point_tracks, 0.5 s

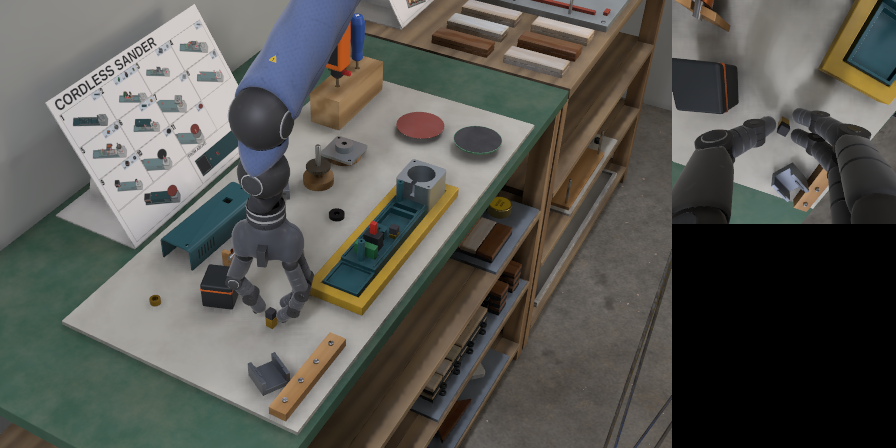R -104 129 1593, 0 77 63, 99 9 -11, 20, tips 0 -22 177, 15 20 178, -15 21 178. Base. Camera 1158, 0 -77 -63
0: (267.2, 246.1, 1.517)
1: (258.6, 301.1, 1.595)
2: (282.8, 303.5, 1.591)
3: (0.000, -0.022, 0.177)
4: (0.015, 0.020, 0.178)
5: (-0.015, 0.021, 0.178)
base: (0.000, 0.000, 0.000)

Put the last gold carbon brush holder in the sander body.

0: (267.3, 247.4, 1.519)
1: (261.8, 302.7, 1.596)
2: (279.5, 304.5, 1.593)
3: (0.000, -0.014, 0.177)
4: (0.015, 0.021, 0.178)
5: (-0.015, 0.013, 0.178)
